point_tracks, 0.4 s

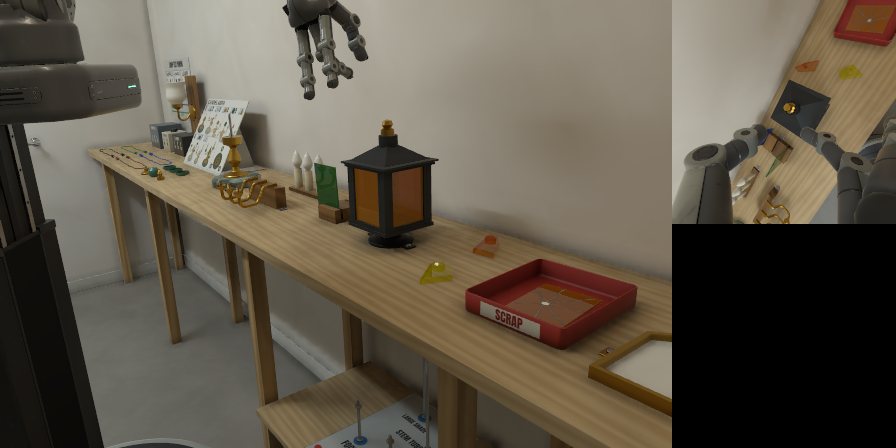R 31 -321 1035, 57 72 41, -42 67 -61, 45, tips 0 -35 176, 30 125 157, 0 33 178, -30 125 157. Base. Camera 382, -6 -96 -29
0: (314.9, 4.4, 0.986)
1: (357.1, 50.9, 1.055)
2: (343.9, 67.0, 1.015)
3: (0.000, -0.035, 0.176)
4: (0.030, 0.125, 0.157)
5: (0.000, 0.033, 0.178)
6: (-0.030, 0.125, 0.157)
base: (0.000, 0.000, 0.000)

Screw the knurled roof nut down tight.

0: (311.9, 3.3, 0.984)
1: (354.8, 49.0, 1.053)
2: (343.3, 64.9, 1.012)
3: (0.000, -0.036, 0.176)
6: (-0.030, 0.124, 0.157)
